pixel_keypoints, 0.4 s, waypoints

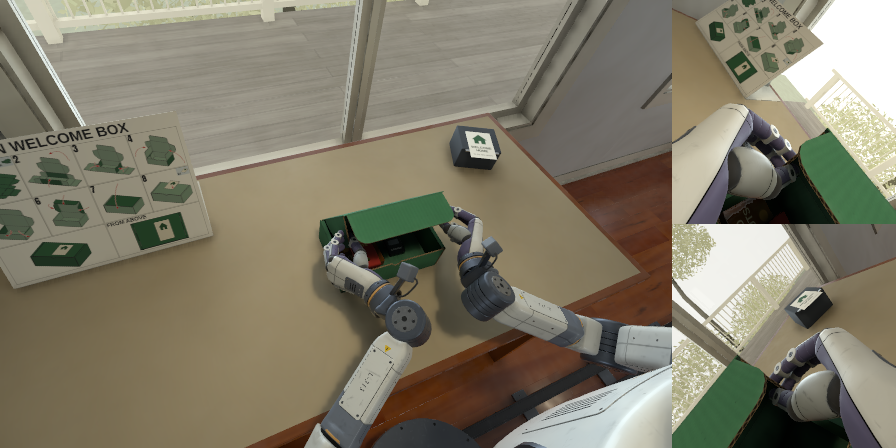R 231 -22 824, -65 -48 59, 76 -49 43, 0, tips 16 41 124, 24 56 126, 7 55 125, -10 42 56, -22 42 51. L 21 30 763, -1 -64 77, 100 6 6, 0, tips 17 -41 124, 21 -57 126, 4 -55 125, -12 -53 121, -28 -51 109. Base. Camera 775, 9 -59 -80

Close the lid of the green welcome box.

R648490481594465487601456491t500515494i498489496m500494497r501500500l501500500 L499546470510496486497493488t499488495i500512496m500506497r500500500l500500500 B500501500
